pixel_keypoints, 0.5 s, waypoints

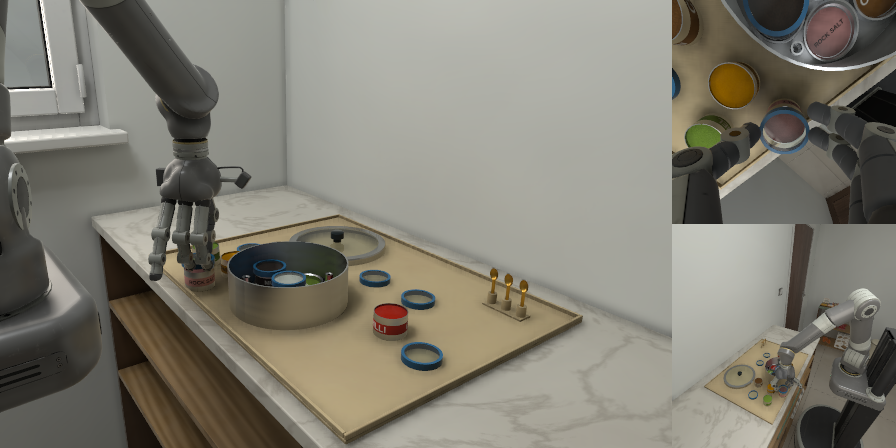R -252 50 988, -1 95 31, -14 30 -94, 54, tips 0 -39 176, 30 34 177, 0 38 178, -30 106 171. Base. Camera 1300, 1 -95 -32

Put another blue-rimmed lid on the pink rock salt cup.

R359449502369535495357553509t500503500i500500500m500495499r500500500 B500500500
